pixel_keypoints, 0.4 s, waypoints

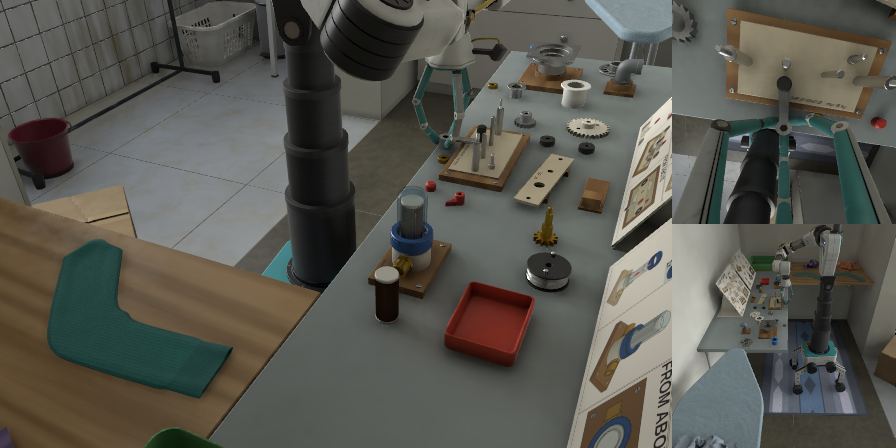R 205 -160 1175, 5 83 56, -73 41 -54, 16, tips 0 -15 198, 12 7 199, -12 7 199. Base. Camera 1377, -5 -83 -56

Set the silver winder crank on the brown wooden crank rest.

R612240475613333473605338480t500515495i479488490m521488491
